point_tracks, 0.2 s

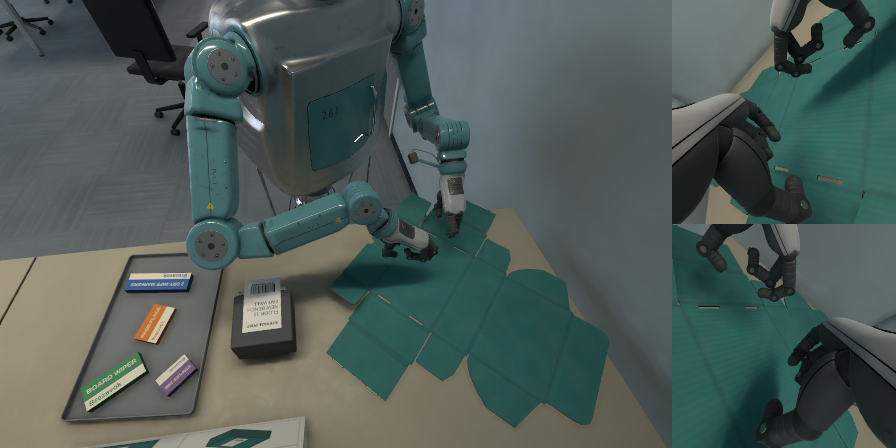R 169 82 737, 8 65 76, 98 8 -17, 30, tips 16 16 107, 16 78 107, 6 44 74. L 273 6 797, 3 69 73, -12 -72 68, 30, tips 16 -16 107, 16 -78 108, 6 -44 74. Base. Camera 1464, 0 -62 -78
0: (411.9, 225.0, 0.646)
1: (395.8, 256.8, 0.741)
2: (417.3, 258.8, 0.733)
3: (0.016, 0.016, 0.107)
4: (0.016, 0.078, 0.107)
5: (0.006, 0.044, 0.074)
10: (453.3, 189.4, 0.710)
11: (438.5, 218.4, 0.815)
12: (445.4, 232.5, 0.780)
13: (0.016, -0.016, 0.107)
14: (0.016, -0.078, 0.108)
15: (0.006, -0.044, 0.074)
base: (0.000, 0.000, 0.000)

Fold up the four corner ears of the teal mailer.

0: (419.5, 244.2, 0.622)
1: (402.3, 275.7, 0.715)
2: (424.5, 276.9, 0.708)
5: (0.006, 0.044, 0.075)
10: (473.3, 194.9, 0.707)
11: (457.1, 223.2, 0.811)
12: (463.8, 237.6, 0.777)
